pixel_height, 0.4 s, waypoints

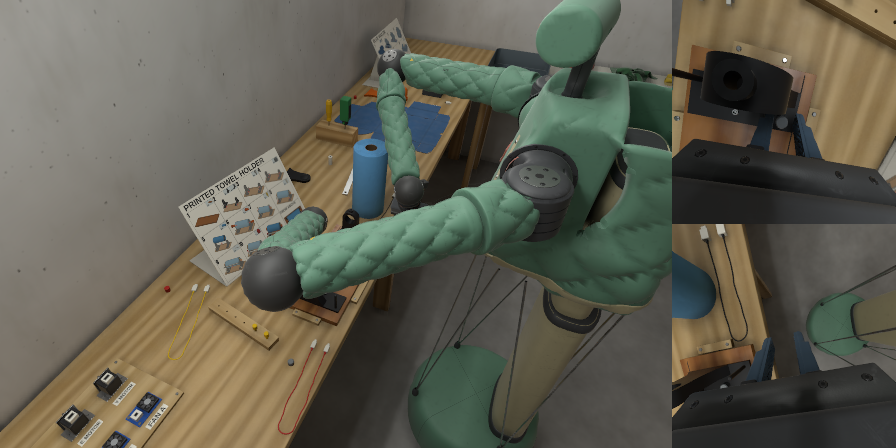R 243 975 1091, 16 93 34, 91 0 -42, 29. L -103 1043 895, -15 94 -31, -91 0 42, 27. Base. Camera 1098, 0 67 75, 100 1 0

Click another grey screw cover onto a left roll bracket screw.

R409222123500500500500 L305282045500500500500 B500500500
